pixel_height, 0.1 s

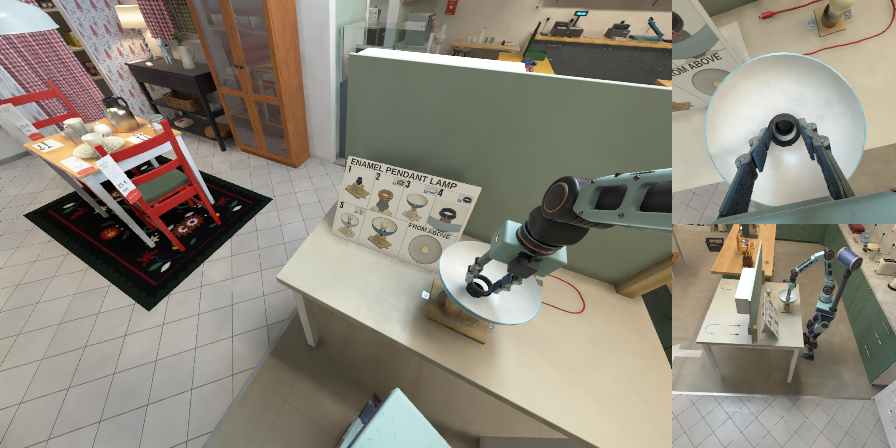R 362 491 270, 4 99 11, 88 1 -47, 49. Base. Head 48 47. Camera 670, 0 73 68, 100 0 0

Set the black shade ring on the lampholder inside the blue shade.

R483280175500500500492 B500500500 E500500
